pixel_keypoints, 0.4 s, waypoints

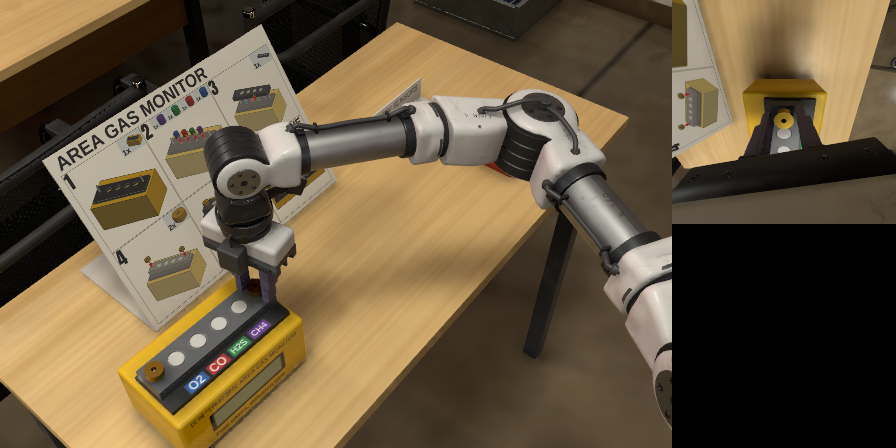R -108 83 1004, 2 68 73, 87 35 -34, 31. Base. Camera 925, -4 -68 -73

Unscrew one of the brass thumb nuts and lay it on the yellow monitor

R410499500420568509419612492 B500500500
